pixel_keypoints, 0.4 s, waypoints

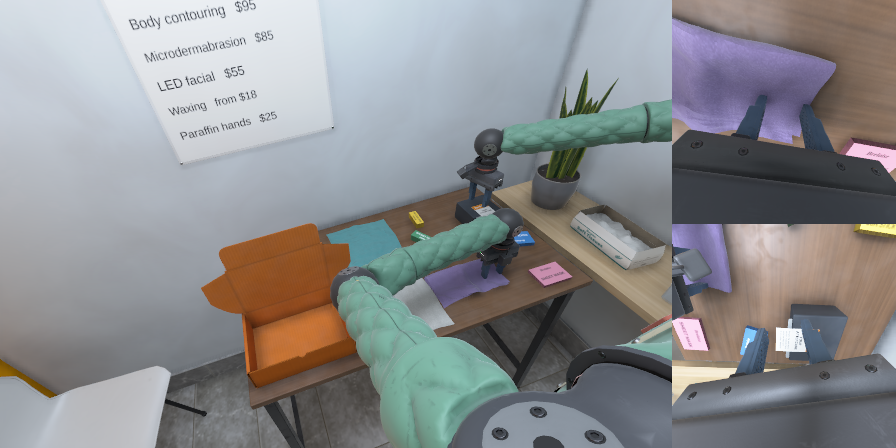R 486 -82 1084, 12 76 64, -54 -49 69, 43. L 511 157 1041, 12 76 64, 96 -26 13, 44. Base. Camera 856, -12 -76 -64

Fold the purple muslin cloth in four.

L661533503 B500500500
